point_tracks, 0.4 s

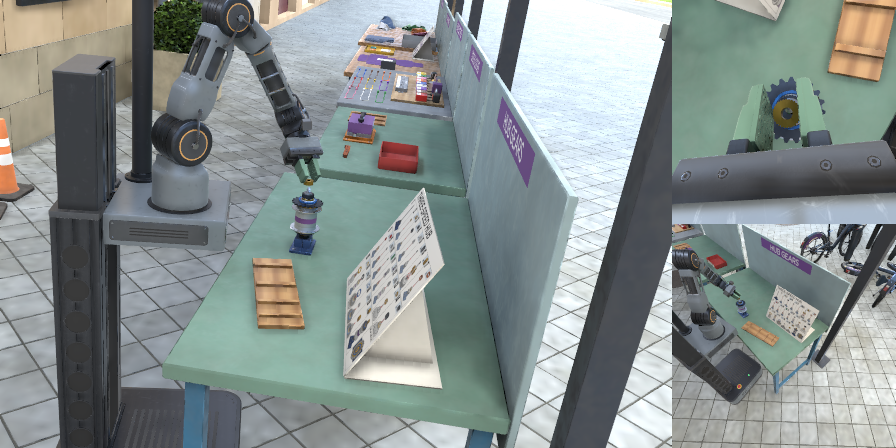R -69 -127 1796, 29 88 -37, -87 9 -48, 24. Base. Camera 1617, 11 -92 -37
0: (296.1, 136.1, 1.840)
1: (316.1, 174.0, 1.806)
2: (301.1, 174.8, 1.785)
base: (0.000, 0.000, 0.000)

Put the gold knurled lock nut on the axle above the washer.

0: (296.8, 142.4, 1.842)
1: (312.5, 180.6, 1.802)
2: (305.7, 181.0, 1.792)
